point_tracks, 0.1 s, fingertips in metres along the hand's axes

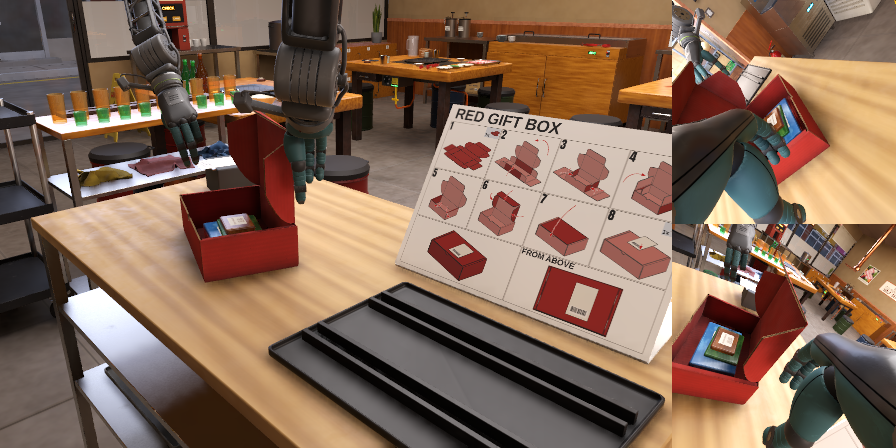R -53 -60 870, -2 87 48, -1 -48 87, 54, tips 15 13 124, 21 82 125, 4 82 125, -12 83 122. L -315 -145 1205, 19 87 45, -43 -34 84, 56, tips 15 -11 124, 24 -83 125, 6 -82 125, -10 -40 66. Base. Camera 1262, -1 -93 -37
0: (299.3, 106.9, 0.812)
1: (299.3, 194.1, 0.838)
2: (301.3, 173.5, 0.903)
3 thumb: (0.015, 0.013, 0.124)
4 index: (0.021, 0.082, 0.125)
5 middle: (0.004, 0.082, 0.125)
6 ring: (-0.012, 0.083, 0.122)
10: (167.6, 99.4, 1.151)
11: (182.4, 150.2, 1.237)
12: (189.9, 158.9, 1.173)
13 thumb: (0.015, -0.011, 0.124)
14 index: (0.024, -0.083, 0.125)
15 middle: (0.006, -0.082, 0.125)
16 ring: (-0.010, -0.040, 0.066)
base: (0.000, 0.000, 0.000)

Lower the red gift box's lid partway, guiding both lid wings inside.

0: (299.9, 103.5, 0.814)
1: (298.3, 190.9, 0.837)
2: (305.0, 171.0, 0.904)
3 thumb: (0.015, 0.012, 0.124)
10: (176.6, 86.2, 1.183)
11: (185.6, 137.7, 1.266)
12: (196.9, 144.7, 1.206)
14 index: (0.023, -0.083, 0.125)
